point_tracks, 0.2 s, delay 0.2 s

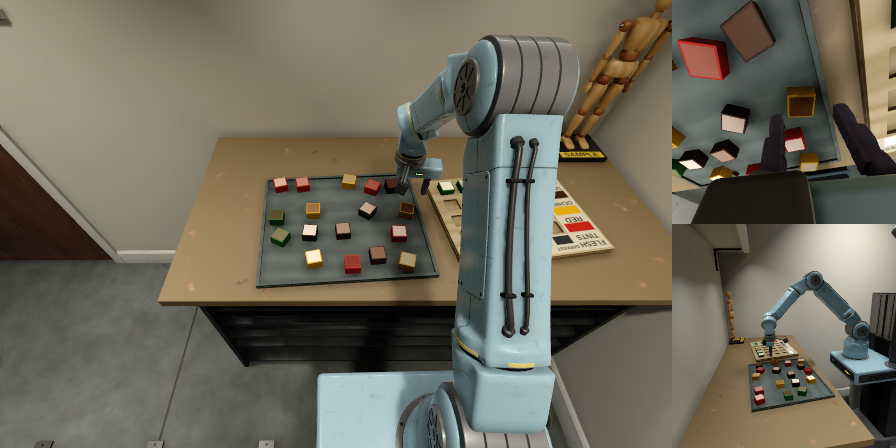R 170 -91 819, 0 63 78, 100 8 -6, 46. Base. Camera 662, 0 -63 -78
0: (410.8, 148.9, 0.725)
1: (389.0, 186.1, 0.821)
2: (415.2, 188.0, 0.817)
base: (0.000, 0.000, 0.000)

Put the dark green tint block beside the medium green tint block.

0: (367.1, 157.9, 0.706)
1: (350.3, 193.8, 0.804)
2: (376.7, 197.8, 0.795)
